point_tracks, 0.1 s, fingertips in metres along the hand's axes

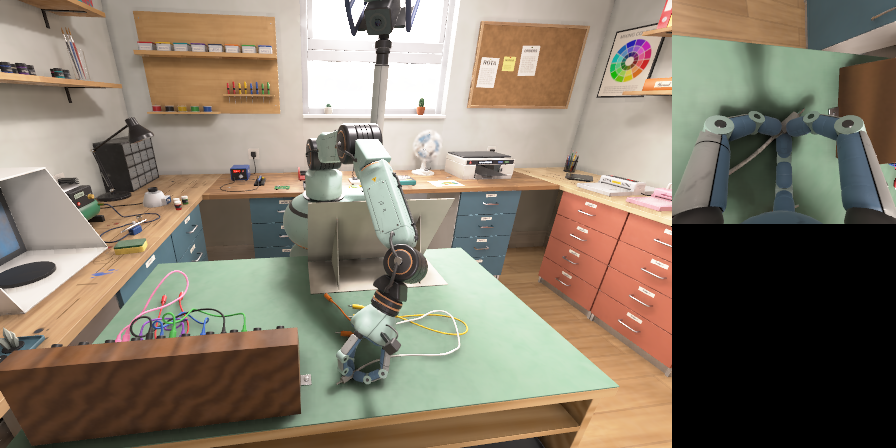R 29 306 611, -45 89 0, -85 -43 29, 8, tips 0 -12 133, 10 6 131, -10 6 133. Base. Camera 1339, 1 -93 -38
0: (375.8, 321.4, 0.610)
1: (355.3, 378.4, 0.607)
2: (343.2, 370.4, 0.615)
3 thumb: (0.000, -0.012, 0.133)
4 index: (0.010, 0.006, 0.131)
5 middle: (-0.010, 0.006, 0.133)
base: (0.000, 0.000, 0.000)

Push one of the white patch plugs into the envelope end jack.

0: (375.5, 322.3, 0.611)
1: (353.2, 378.0, 0.608)
2: (344.6, 372.3, 0.614)
3 thumb: (0.000, -0.009, 0.130)
4 index: (0.007, 0.005, 0.130)
5 middle: (-0.007, 0.003, 0.129)
